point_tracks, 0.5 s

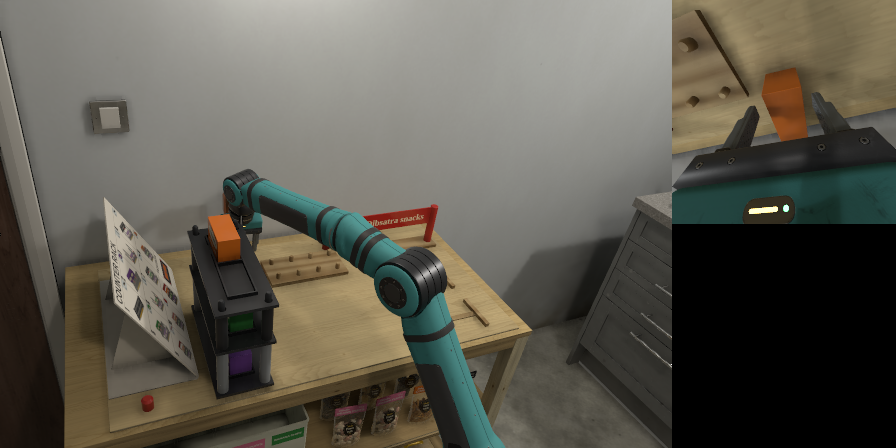R -280 70 1549, -16 74 66, -94 10 -33, 74. Camera 985, 10 -84 -53
0: (240.4, 216.3, 1.470)
1: (254.8, 245.2, 1.565)
2: (222.4, 248.9, 1.533)

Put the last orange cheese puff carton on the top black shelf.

0: (240.2, 220.7, 1.477)
1: (254.6, 249.2, 1.572)
2: (222.3, 253.0, 1.540)
